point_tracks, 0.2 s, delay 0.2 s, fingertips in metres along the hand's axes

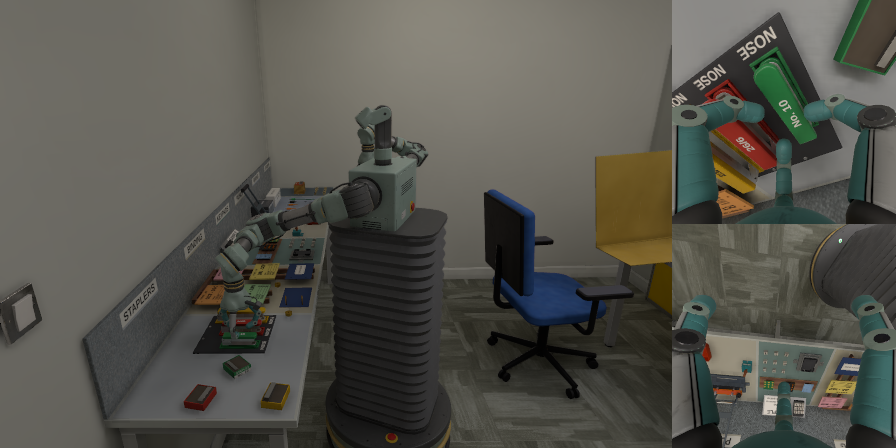R 155 -201 2051, 4 94 33, -42 31 -85, 142, tips 0 -82 147, 71 41 147, -71 41 147. L -304 336 1340, 3 95 32, -4 32 -95, 45, tips 0 31 133, 26 -15 133, -26 -15 133. Base. Camera 799, -3 -94 -33
0: (366.9, 156.4, 2.012)
1: (373.0, 177.6, 2.121)
2: (361.1, 185.2, 1.982)
3 thumb: (0.000, -0.082, 0.147)
4 index: (0.071, 0.041, 0.147)
5 middle: (-0.071, 0.041, 0.147)
10: (234.3, 295.9, 1.301)
11: (235.6, 335.9, 1.309)
12: (240.9, 324.3, 1.371)
13 thumb: (0.000, 0.031, 0.133)
14 index: (0.026, -0.015, 0.133)
15 middle: (-0.026, -0.015, 0.133)
base: (0.000, 0.000, 0.000)

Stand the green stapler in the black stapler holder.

0: (367.0, 156.4, 2.012)
1: (373.0, 177.6, 2.121)
2: (361.1, 185.2, 1.982)
10: (242.9, 271.4, 1.272)
11: (242.8, 316.1, 1.261)
12: (250.8, 298.1, 1.362)
13 thumb: (0.000, 0.051, 0.147)
14 index: (0.045, -0.026, 0.146)
15 middle: (-0.045, -0.026, 0.147)
